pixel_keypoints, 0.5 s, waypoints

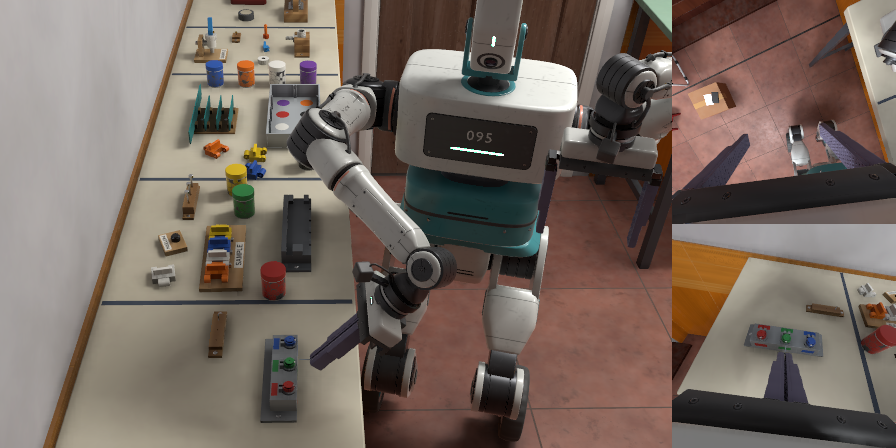R -27 223 1284, -66 60 45, -3 -61 79, 2. L 393 10 1221, -2 79 61, -97 -16 18, 128. Base. Camera 1008, 2 -79 -61

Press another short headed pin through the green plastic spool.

R530645504481710505481699502 L764412500 B500500500
